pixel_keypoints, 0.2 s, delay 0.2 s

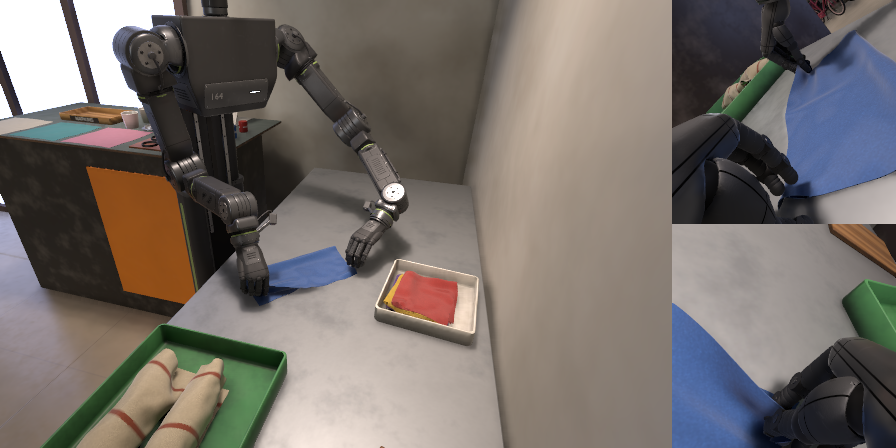R -176 156 884, -4 81 59, 42 55 -73, 0, tips 13 39 105, 19 46 107, 2 38 105, -10 38 102, -23 39 91. L 52 98 1000, -23 94 25, 63 -6 78, 24, tips 13 -21 104, 18 -58 106, 4 -58 105, -10 -58 102, -23 -59 92. Base. Camera 1383, 3 -88 -48

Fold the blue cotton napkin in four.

R421539500t503525487i496480491m502494497r500500500 L534487505528549506520552513t500500500i500500500m499499500r500500500l499500500 B500500500
